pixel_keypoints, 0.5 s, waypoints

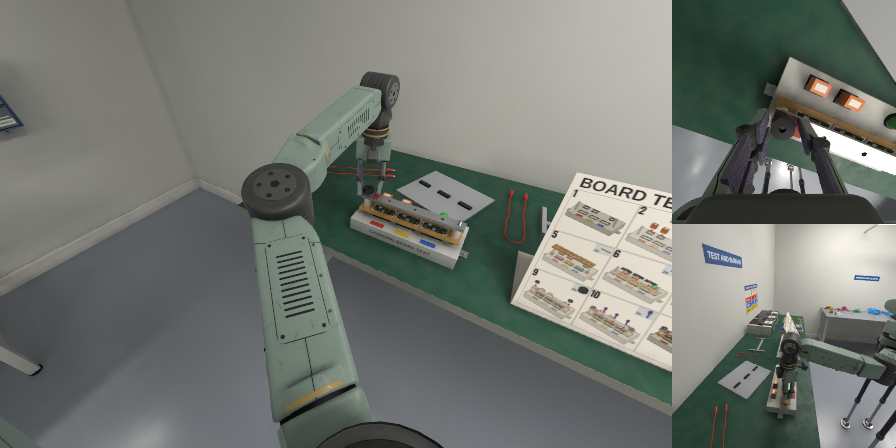R 93 -104 739, 0 75 66, 99 10 -12, 38. Base. Head 23 41. Camera 533, 0 -75 -66

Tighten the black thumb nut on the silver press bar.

R536382500527450471538436528 B500500500
